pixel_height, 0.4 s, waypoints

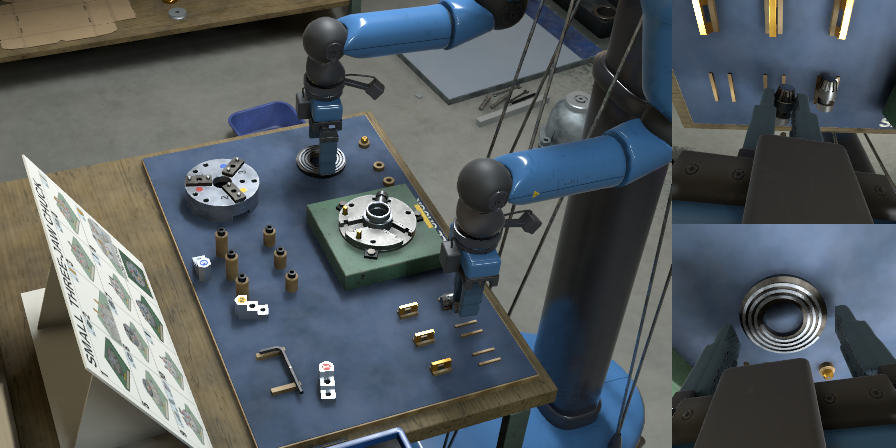R 19 1205 1563, 0 100 0, -18 0 98, 94. L 237 1185 1176, 0 100 -1, -20 1 98, 19. Base. Camera 1250, 2 66 75, 100 -4 0

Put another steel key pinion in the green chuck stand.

R321148044 L434268087500591499481 B500500500
